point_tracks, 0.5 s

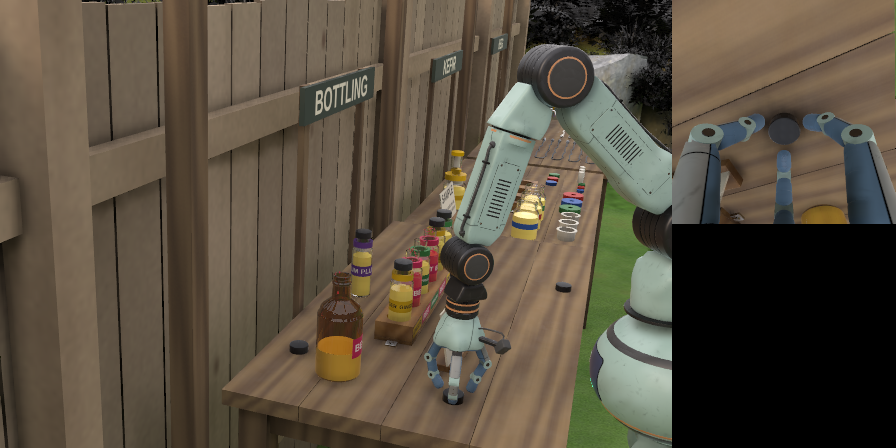R 219 303 1479, -4 95 29, -95 5 -31, 50, tips 0 -33 146, 28 17 146, -29 17 146. Base. Camera 743, 4 -95 -30
0: (459.1, 327.2, 1.443)
1: (470.5, 384.3, 1.489)
2: (436.2, 388.7, 1.468)
3: (0.000, -0.033, 0.146)
4: (0.028, 0.017, 0.146)
5: (-0.029, 0.017, 0.146)
base: (0.000, 0.000, 0.000)

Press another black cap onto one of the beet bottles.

0: (458.5, 332.1, 1.446)
1: (469.3, 389.1, 1.492)
2: (435.9, 393.3, 1.471)
3: (0.000, -0.031, 0.146)
4: (0.026, 0.015, 0.146)
5: (-0.027, 0.016, 0.146)
